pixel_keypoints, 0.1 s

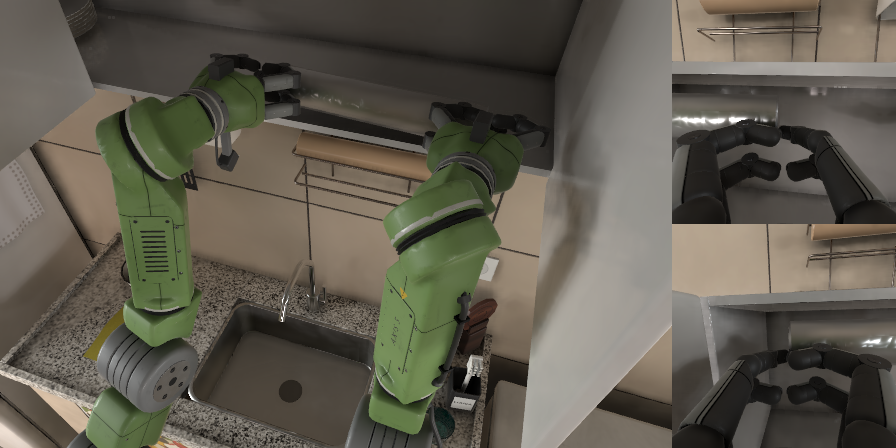R 188 -122 577, 41 -52 75, -91 -30 29, 0, tips 0 0 147, 18 11 109, -18 11 109, -18 -11 109. L -88 -210 660, 40 -52 75, -91 -29 28, 0, tips 0 0 147, 18 -11 108, -18 -11 108, -18 11 108. Camera 2155, 0 -70 -72

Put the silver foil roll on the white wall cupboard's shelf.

R636382560663330550647326550t500503499i500500500m500500501r500500501 L406291561447254551459259551t500496499i500500500m500500500r500500500
